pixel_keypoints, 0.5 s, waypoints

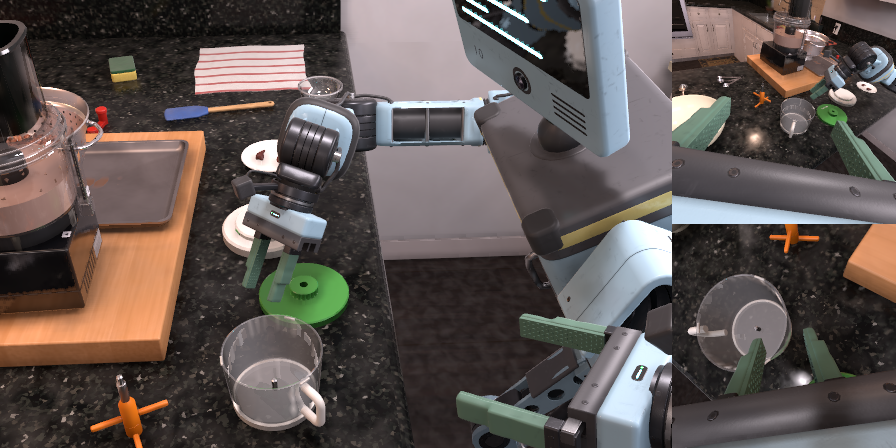R -104 89 991, -32 94 12, -75 -33 58, 42. L 142 118 581, -79 -12 61, 59 -42 69, 110. Base. Camera 801, 0 -80 -60

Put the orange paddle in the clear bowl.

R429556507418685506389657506 L819767500
